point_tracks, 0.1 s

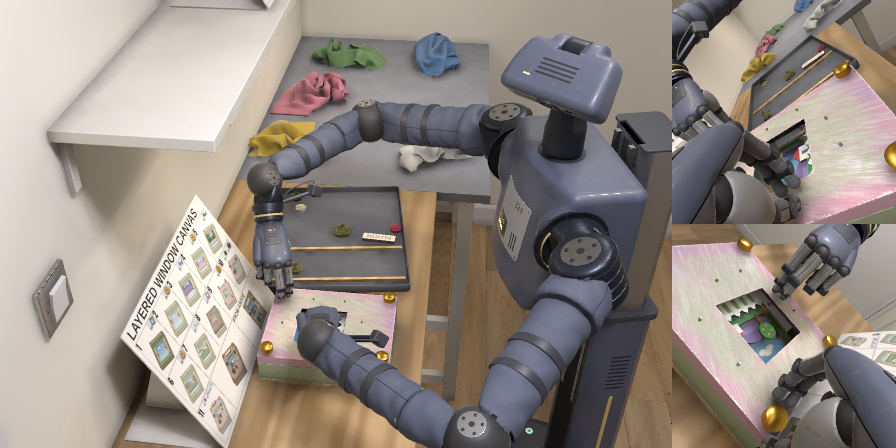R -111 127 1664, 2 81 58, 16 57 -80, 32, tips 15 23 125, 23 70 126, 7 70 125, -10 40 66, -21 39 59. L -16 233 1521, 0 63 78, 3 78 -63, 3, tips 15 -39 124, 23 -57 126, 6 -56 126, -10 -40 67, -22 -39 60. Base. Camera 1165, -2 -81 -59
0: (278.5, 237.6, 1.594)
1: (280.5, 276.0, 1.685)
2: (283.2, 291.8, 1.643)
3: (0.015, 0.023, 0.125)
4: (0.023, 0.070, 0.126)
5: (0.007, 0.070, 0.125)
6: (-0.010, 0.040, 0.066)
7: (-0.021, 0.039, 0.059)
10: (326.3, 311.3, 1.428)
11: (327.0, 350.6, 1.514)
12: (326.7, 340.1, 1.528)
13: (0.015, -0.039, 0.124)
14: (0.023, -0.057, 0.126)
15: (0.006, -0.056, 0.126)
16: (-0.010, -0.040, 0.067)
17: (-0.022, -0.039, 0.060)
base: (0.000, 0.000, 0.000)

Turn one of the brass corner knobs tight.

0: (277.7, 239.3, 1.595)
1: (274.8, 278.6, 1.683)
2: (287.3, 292.1, 1.647)
6: (-0.010, 0.041, 0.065)
7: (-0.021, 0.039, 0.060)
10: (326.3, 318.4, 1.435)
11: (327.8, 362.5, 1.514)
12: (327.3, 341.7, 1.543)
13: (0.014, -0.016, 0.127)
14: (0.023, -0.056, 0.125)
17: (-0.021, -0.040, 0.060)
